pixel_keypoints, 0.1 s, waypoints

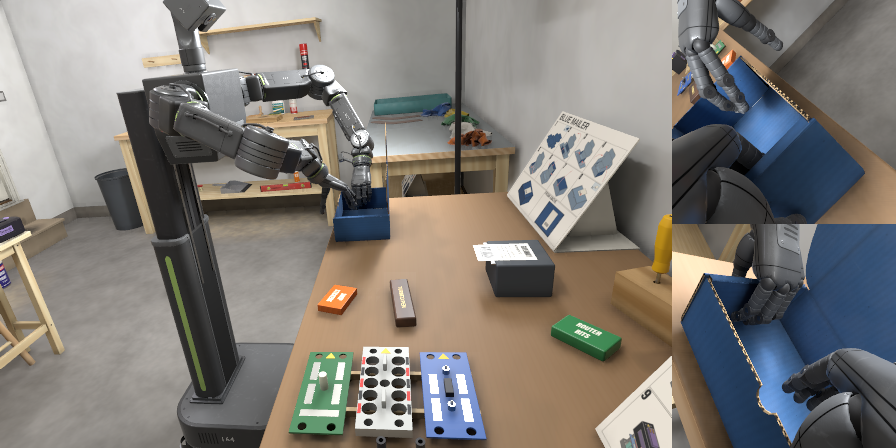R 2 -48 1261, 7 93 37, 93 -19 30, 80, tips 13 -7 104, 18 86 105, 3 86 105, -10 86 102, -24 85 87. L 75 -72 1392, 10 92 37, 19 -38 90, 7, tips 12 -29 103, 15 -50 105, 4 -49 104, -11 -49 101, -23 -47 91. Base. Camera 1360, -10 -92 -38

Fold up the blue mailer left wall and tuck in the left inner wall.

R489403437482471443511457442t500505500i500495500m500494500r500495500l500497502 L518396490521447493520452486t500508500i500493500m500493500r500492500l499490500 B500501500
